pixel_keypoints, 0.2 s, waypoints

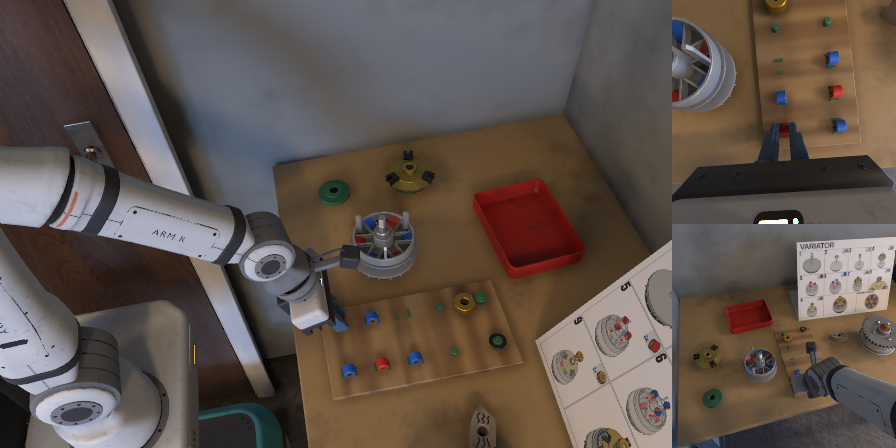R 4 145 907, 44 52 73, 15 76 -63, 13. Camera 829, -9 -62 -78

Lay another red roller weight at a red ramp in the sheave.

R474547478508599475508616484
